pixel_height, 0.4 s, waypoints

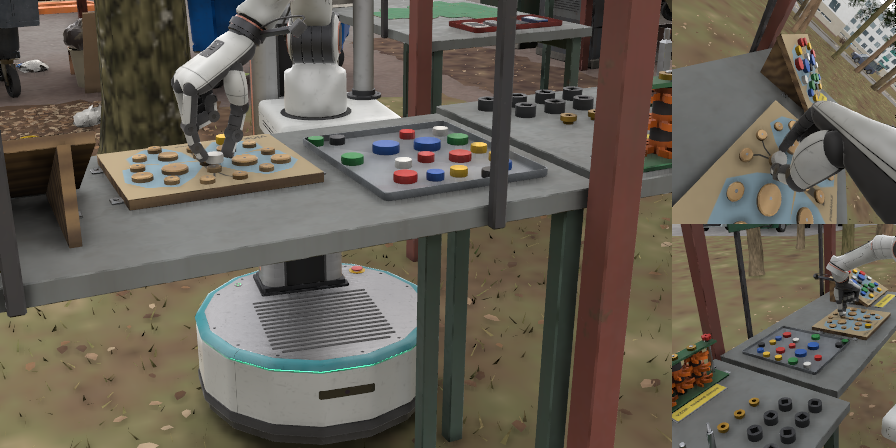R -212 427 1506, 0 100 -1, -86 0 -51, 12, tips 22 43 177, 22 89 178, 9 63 89, -14 60 80, -31 59 73. Camera 483, -1 35 94, 100 1 0

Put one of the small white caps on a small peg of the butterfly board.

R213155044500500499488t500504499i500496499m500500501r500500500l501500501
